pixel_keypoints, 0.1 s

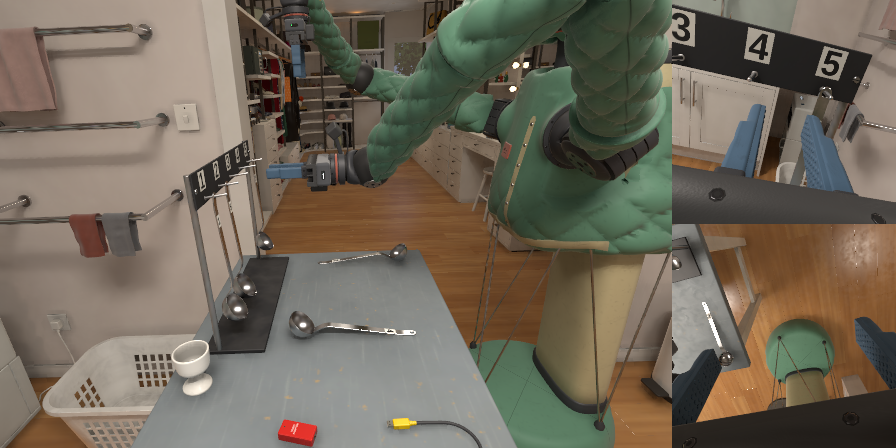R -97 -408 980, 4 93 35, 1 -36 93, 110. L -133 -112 773, -100 4 0, -1 -35 94, 31. Camera 405, -4 -93 -35

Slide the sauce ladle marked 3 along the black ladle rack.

R460199500461272500465275500 L493411535440411534437419536
